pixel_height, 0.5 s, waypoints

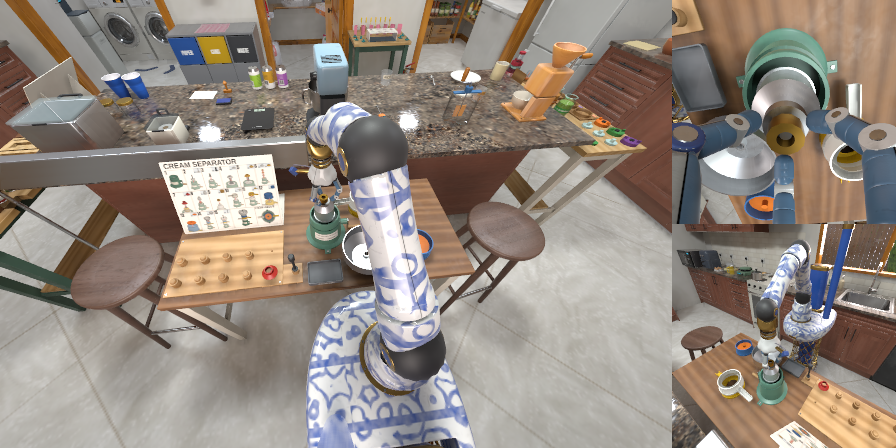R -43 584 539, 0 100 -1, 54 1 84, 43, tips 0 -29 146, 25 15 146, -25 15 146. Base. Head -6 54. Camera 800, 0 81 59, 100 0 0

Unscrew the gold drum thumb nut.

R323196217501634498501t500500500i500500500m500500500 B500500500
